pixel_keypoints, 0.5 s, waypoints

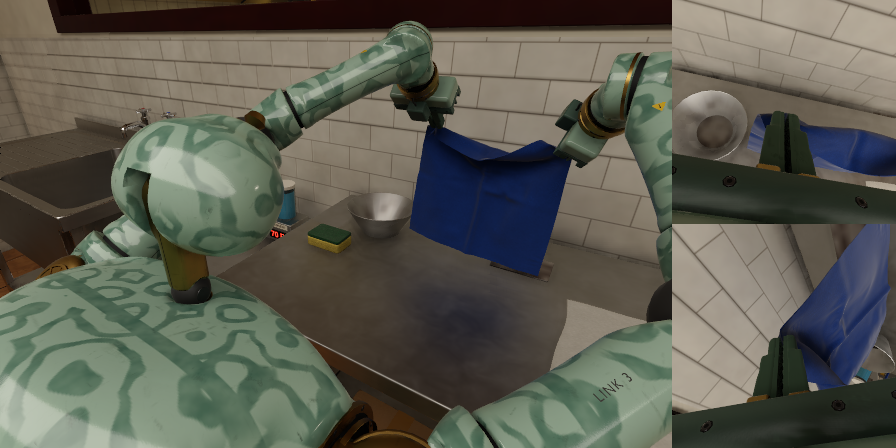R 396 -130 672, 14 17 98, -56 83 -6, 2. L 202 -206 778, 45 28 85, 82 24 -52, 2. Camera 1384, -1 -89 -45

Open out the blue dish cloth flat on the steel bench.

R754387469720422474713442470 L568337477593385477580383482
